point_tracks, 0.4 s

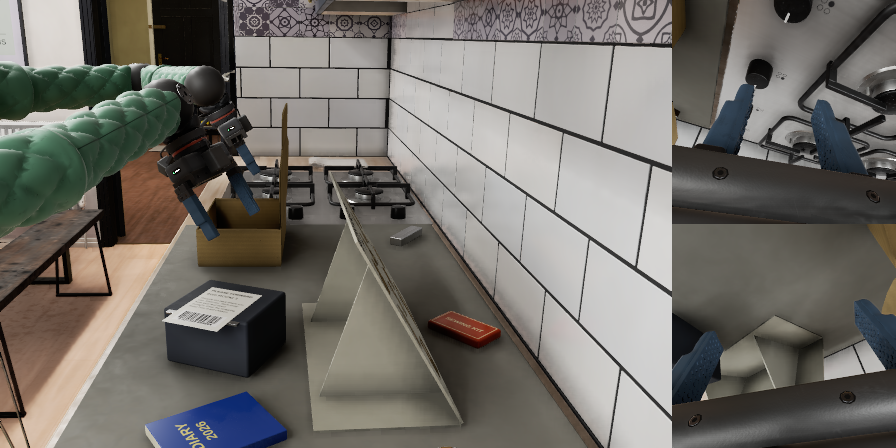R -169 -8 1048, 50 86 10, 42 -34 84, 110. L -191 -131 1476, 47 83 31, -24 -22 95, 49. Base. Camera 414, 1 -96 -28
0: (193.2, 153.7, 1.036)
1: (207.7, 231.9, 0.993)
2: (252.4, 205.5, 1.103)
10: (224.8, 120.4, 1.438)
11: (250.2, 164.2, 1.508)
12: (253.8, 168.3, 1.443)
base: (0.000, 0.000, 0.000)

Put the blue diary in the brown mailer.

0: (186.6, 156.0, 0.984)
1: (185.6, 242.3, 0.947)
2: (251.7, 212.9, 1.033)
10: (254.5, 115.8, 1.481)
11: (272.1, 160.7, 1.552)
12: (280.7, 163.6, 1.490)
